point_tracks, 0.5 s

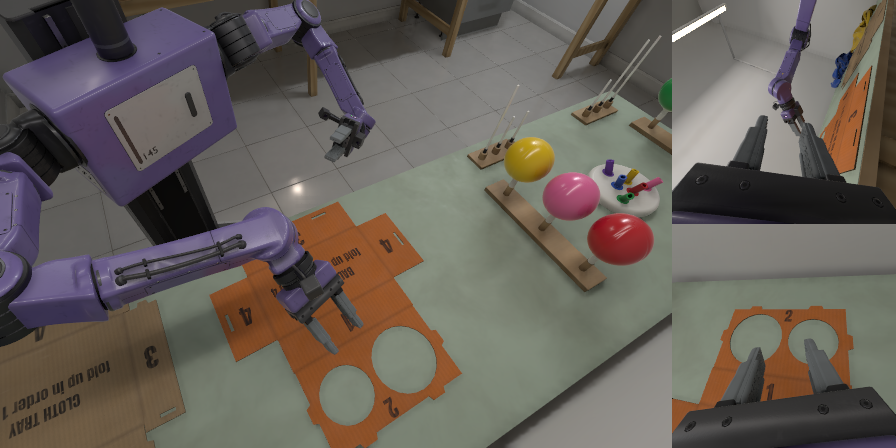R 11 184 605, 55 80 26, -70 60 -38, 50. L -5 -184 863, -35 51 -79, -27 75 61, 40. Base. Camera 714, 3 -57 -82
0: (300.9, 278.1, 0.574)
1: (355.3, 317.1, 0.618)
2: (326.7, 346.8, 0.592)
10: (348.8, 131.5, 0.958)
11: (329.9, 157.6, 0.881)
12: (336.5, 135.6, 0.845)
base: (0.000, 0.000, 0.000)

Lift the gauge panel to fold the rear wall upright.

0: (340.6, 292.7, 0.608)
1: (383.0, 342.7, 0.637)
2: (350.1, 363.8, 0.614)
10: (353.7, 135.2, 0.945)
11: (325.9, 168.6, 0.910)
12: (325.0, 150.0, 0.863)
